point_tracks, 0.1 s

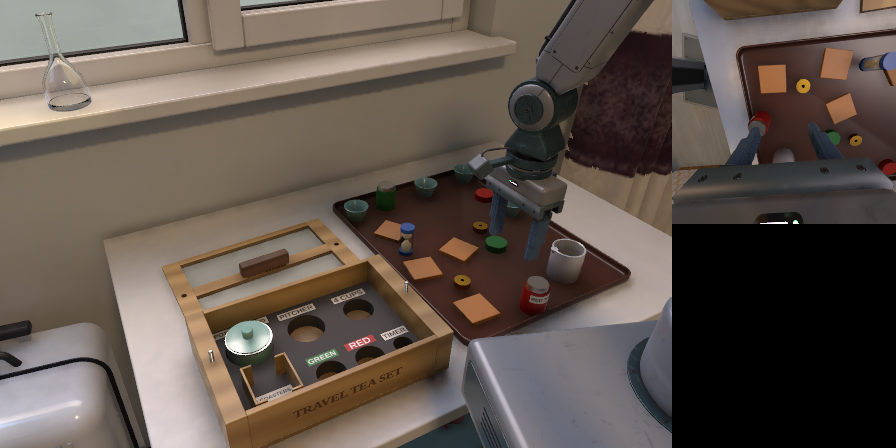R 279 24 834, 1 84 55, -45 -49 75, 68. Base. Camera 594, -1 -84 -55
0: (527.0, 170.0, 0.768)
1: (533.0, 253.0, 0.801)
2: (493.5, 224.4, 0.867)
base: (0.000, 0.000, 0.000)

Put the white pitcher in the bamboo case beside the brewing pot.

0: (558.0, 163.7, 0.785)
1: (562.8, 245.2, 0.818)
2: (521.9, 217.7, 0.884)
